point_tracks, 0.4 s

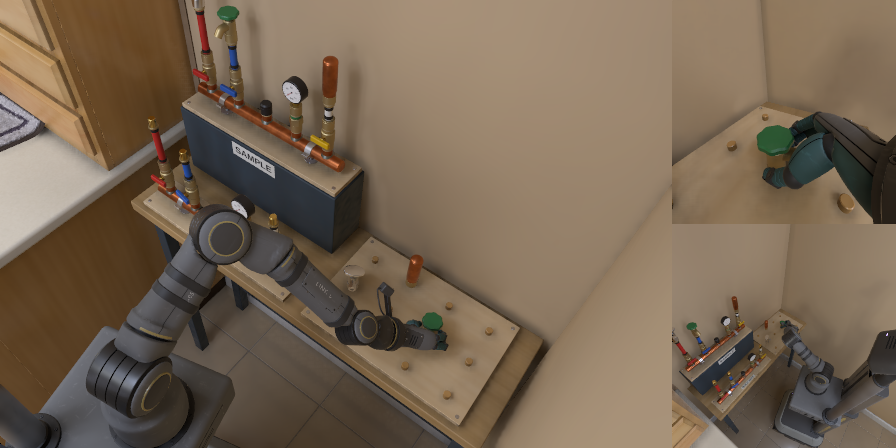R 195 221 1196, 32 -1 95, 86 42 -29, 35, tips 13 16 104, 18 63 105, 3 63 105. Base. Camera 1105, 4 -62 -78
0: (417.2, 340.6, 1.083)
1: (416.1, 322.5, 1.204)
2: (439.9, 335.0, 1.188)
3: (0.013, 0.016, 0.104)
4: (0.018, 0.063, 0.105)
5: (0.003, 0.063, 0.105)
base: (0.000, 0.000, 0.000)

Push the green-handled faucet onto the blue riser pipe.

0: (417.8, 340.2, 1.085)
1: (419.3, 323.5, 1.205)
2: (437.9, 333.2, 1.193)
3: (0.013, 0.021, 0.104)
4: (0.018, 0.055, 0.105)
5: (0.003, 0.057, 0.105)
